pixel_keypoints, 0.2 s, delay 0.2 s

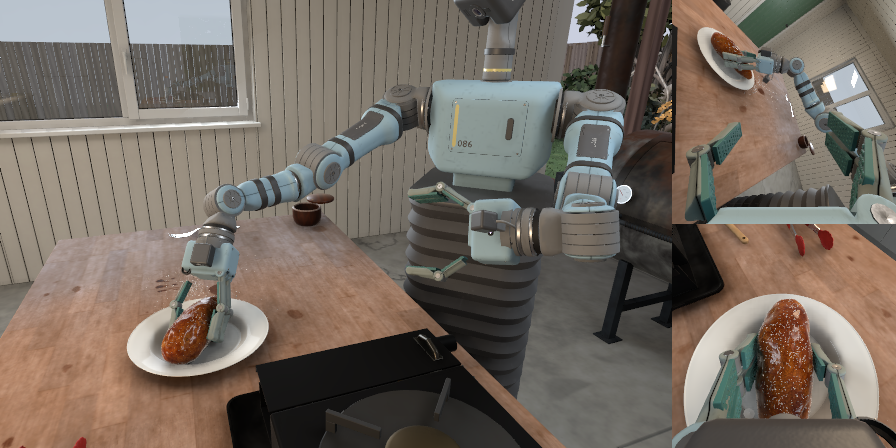R -234 175 736, -12 92 -36, -99 -7 15, 62. L 122 14 672, -81 2 59, 10 -98 17, 102. Camera 457, 0 -94 -35

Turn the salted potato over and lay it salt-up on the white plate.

R375550500392657498329648504 L658511500
